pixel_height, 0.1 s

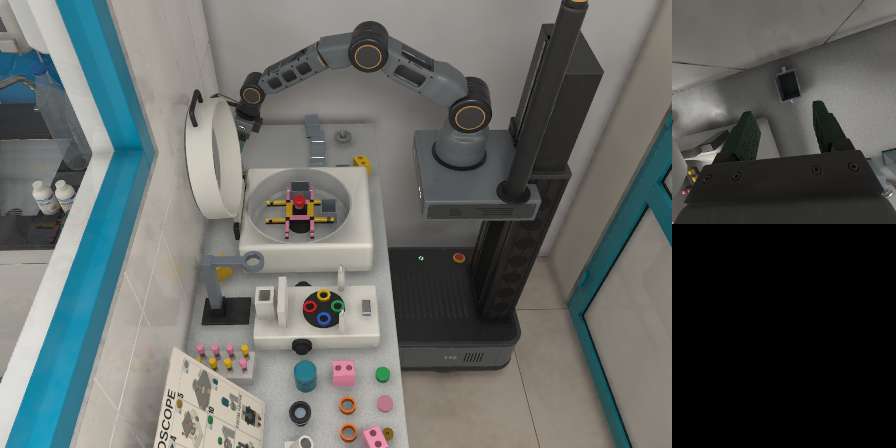R -293 1070 1290, -36 93 -1, 8 4 100, 66. Base. Camera 1228, 0 75 67, 100 0 0

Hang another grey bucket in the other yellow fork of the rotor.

R229148118505488505500 B500500500
